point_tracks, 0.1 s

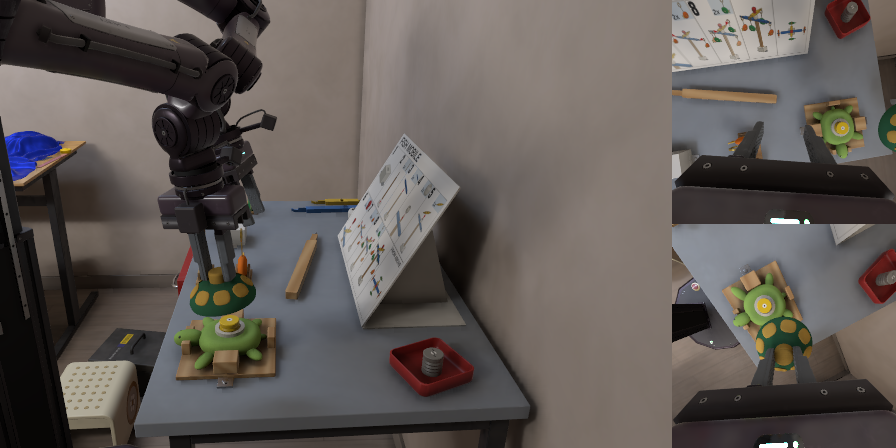R -169 67 765, 11 92 37, 95 1 -30, 25. L -151 -20 971, 31 90 30, -14 36 -92, 57. Base. Camera 524, 3 -93 -36
0: (199.4, 190.0, 0.720)
1: (202.5, 269.3, 0.771)
2: (230.7, 270.4, 0.758)
10: (226.8, 149.1, 0.935)
11: (245.4, 219.2, 0.936)
12: (257.3, 204.8, 1.007)
base: (0.000, 0.000, 0.000)

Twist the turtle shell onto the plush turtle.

0: (207.2, 194.7, 0.746)
1: (213.1, 272.5, 0.790)
2: (226.7, 271.5, 0.790)
10: (233.4, 141.3, 0.980)
11: (253.3, 207.8, 0.981)
12: (262.5, 194.1, 1.055)
